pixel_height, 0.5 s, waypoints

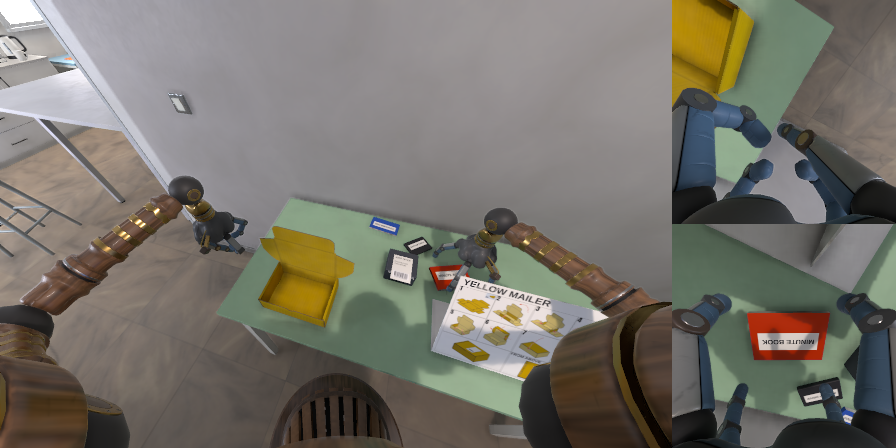R 492 782 448, 0 100 0, -76 0 65, 188, tips 0 -104 179, 104 0 178, 0 103 178, -104 0 179. L -391 686 481, 8 100 1, -56 6 -82, 14, tips 0 -1 178, 34 0 132, 0 -34 132, -34 0 132. Base. Camera 864, 0 75 66, 100 0 0

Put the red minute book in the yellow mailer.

R451275015500499500499t500500500i500500500m500500500r500500500 L230247178500500500499t500500500i500500500m500500500r500500500 B500500500
